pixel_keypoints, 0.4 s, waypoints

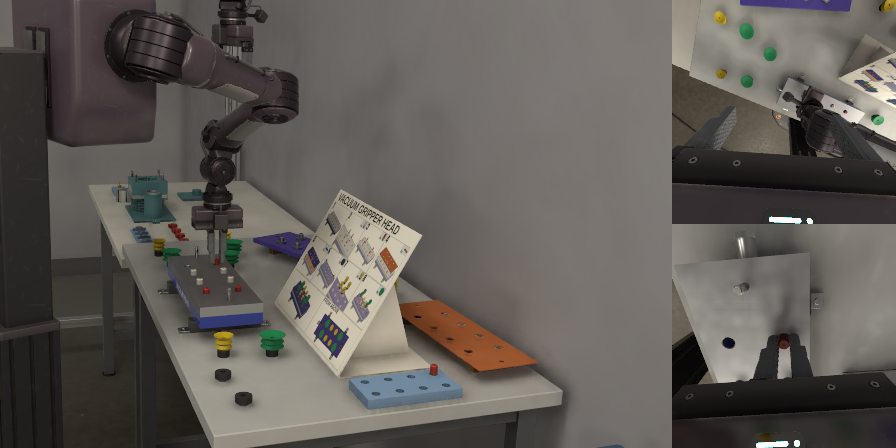R -278 78 2000, -4 97 23, 93 -4 36, 13. L -247 -348 2038, -4 97 23, 64 20 -74, 110. Base. Camera 640, 4 -97 -23

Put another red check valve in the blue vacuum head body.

R381475501375550501387549500 L396203500411283500381277500
